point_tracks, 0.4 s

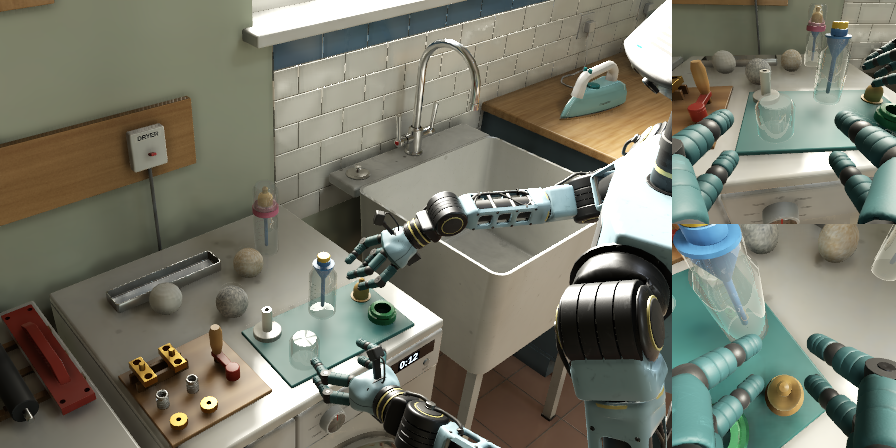R 44 99 1430, -79 54 30, -5 -55 83, 33, tips 19 -24 131, 19 25 131, -19 24 131, -19 -25 131. L 9 239 1196, -53 -29 79, 84 -28 46, 75, tips 19 46 131, 19 -46 131, -19 -46 131, -19 46 131. Base. Camera 1785, 3 -84 -55
0: (404.1, 240.1, 1.394)
1: (357.5, 278.9, 1.408)
2: (355.5, 263.3, 1.452)
3: (0.019, -0.024, 0.131)
4: (0.019, 0.025, 0.131)
5: (-0.019, 0.024, 0.131)
6: (-0.019, -0.025, 0.131)
10: (380.8, 395.9, 1.101)
11: (362.8, 351.6, 1.218)
12: (316.4, 372.0, 1.174)
13: (0.019, 0.046, 0.131)
14: (0.019, -0.046, 0.131)
15: (-0.019, -0.046, 0.131)
16: (-0.019, 0.046, 0.131)
base: (0.000, 0.000, 0.000)

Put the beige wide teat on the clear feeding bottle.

0: (404.2, 243.9, 1.398)
1: (357.6, 282.0, 1.414)
2: (355.7, 267.3, 1.456)
3: (0.019, -0.023, 0.131)
4: (0.019, 0.024, 0.131)
5: (-0.019, 0.023, 0.131)
6: (-0.019, -0.024, 0.131)
10: (380.9, 395.8, 1.101)
11: (363.0, 351.5, 1.218)
12: (316.4, 371.9, 1.174)
14: (0.019, -0.047, 0.131)
15: (-0.019, -0.047, 0.131)
16: (-0.019, 0.047, 0.131)
